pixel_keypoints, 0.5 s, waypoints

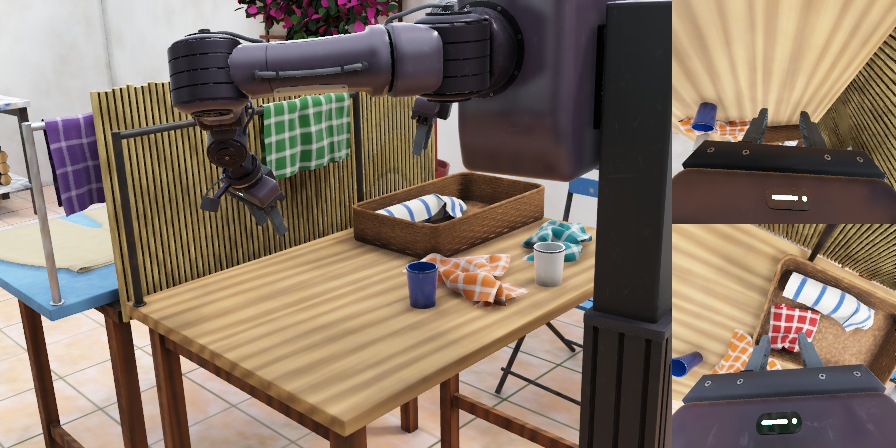R 187 -171 1688, -16 88 45, 36 -37 86, 40. L -122 -1 1428, 29 65 71, -71 -35 61, 45. Camera 583, -5 -95 -29

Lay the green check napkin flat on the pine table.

R586275488560352498583348491 L428373505429433506452459505
